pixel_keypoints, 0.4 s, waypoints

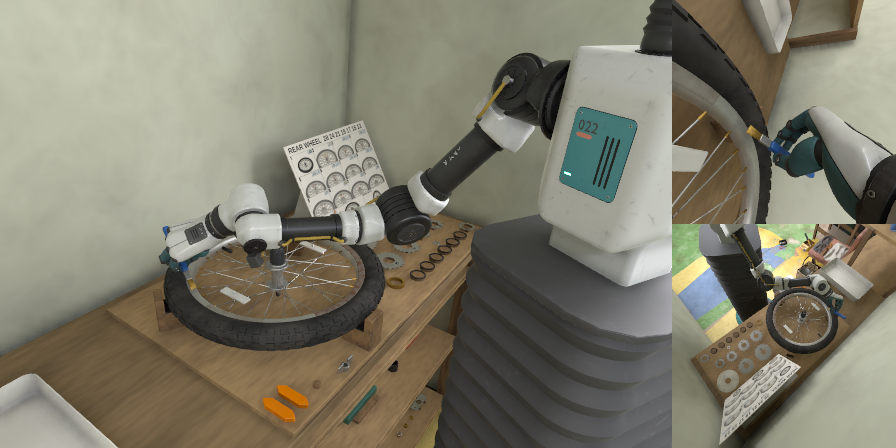R -331 82 1019, -43 40 81, -80 24 -55, 9, tips 15 33 125, 24 56 126, 5 57 125, -10 43 56, -22 42 51. Base. Camera 1477, 4 -89 -45

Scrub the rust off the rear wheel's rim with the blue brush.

R376539465356574452348580452t503522492i497489496m500491495r500500500l501499501 B500500500
